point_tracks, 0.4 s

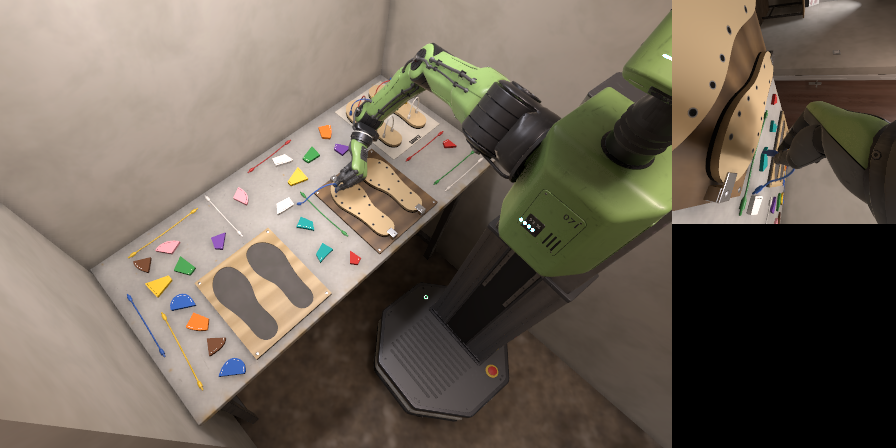R 7 -114 1244, -72 60 34, 38 76 -54, 0, tips 15 39 125, 16 54 126, 7 44 68, -10 41 60. Base. Camera 1105, 1 -49 -87
0: (367.5, 158.2, 1.203)
1: (336.1, 182.2, 1.250)
2: (338.6, 187.0, 1.239)
3: (0.015, 0.039, 0.125)
4: (0.016, 0.054, 0.126)
5: (0.007, 0.044, 0.068)
6: (-0.010, 0.041, 0.060)
base: (0.000, 0.000, 0.000)

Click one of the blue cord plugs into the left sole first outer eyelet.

0: (367.9, 161.0, 1.209)
1: (336.2, 183.9, 1.257)
2: (338.5, 188.7, 1.246)
3: (0.016, 0.049, 0.123)
4: (0.017, 0.047, 0.124)
5: (0.007, 0.044, 0.067)
